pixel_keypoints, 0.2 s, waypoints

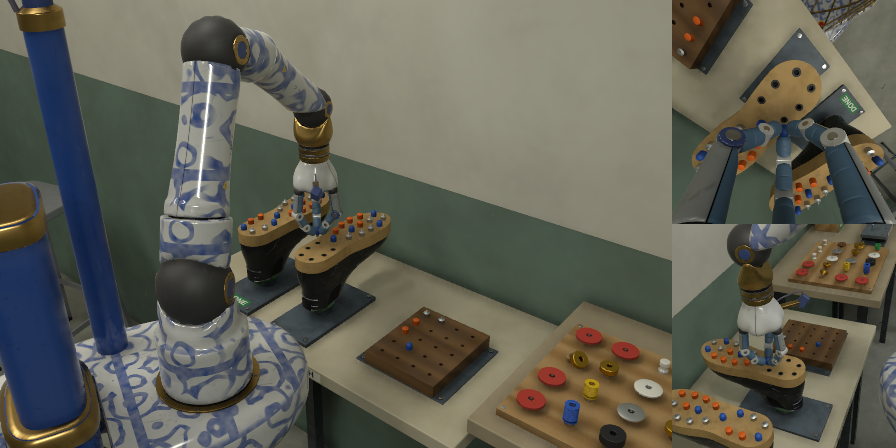R -38 6 1413, 2 89 46, -89 -19 41, 7, tips 0 -12 146, 10 6 146, -10 6 146. Base. Camera 862, -2 -88 -47

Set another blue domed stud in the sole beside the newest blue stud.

R479434506485516507477513505t500508497i490495495m510494495 B500501500
